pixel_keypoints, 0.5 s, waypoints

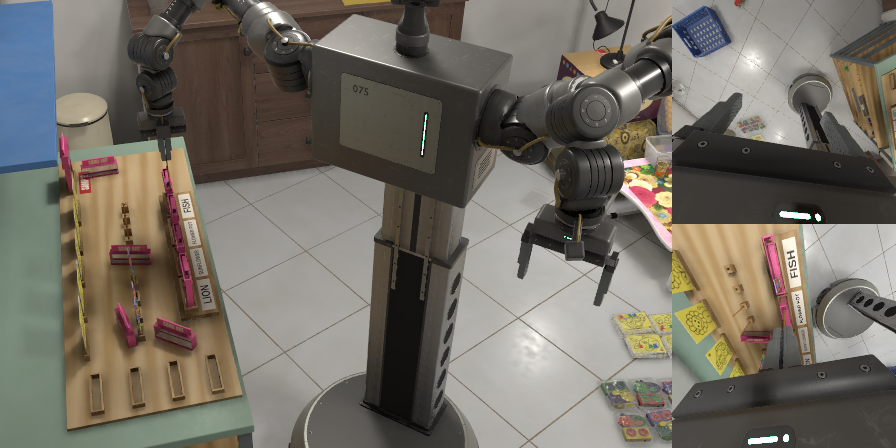R -428 -174 2103, -2 78 63, 96 -16 23, 2. L 346 91 1287, -2 78 62, -87 -32 37, 110. Base. Camera 1439, 2 -78 -62

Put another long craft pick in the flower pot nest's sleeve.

R327362514326422514338419515 L737495500 B500500500
